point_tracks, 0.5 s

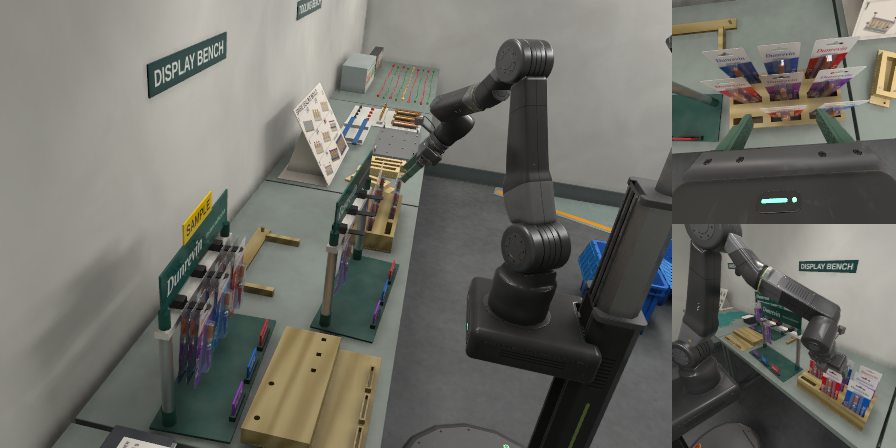R 220 -163 1791, -64 62 46, 19 -45 87, 91. Base. Camera 880, 10 -88 -47
0: (432.7, 145.1, 1.737)
1: (403.7, 177.8, 1.743)
2: (406.7, 164.8, 1.840)
base: (0.000, 0.000, 0.000)

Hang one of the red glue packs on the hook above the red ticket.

0: (423.5, 154.1, 1.754)
1: (394.8, 186.5, 1.759)
2: (398.3, 173.1, 1.857)
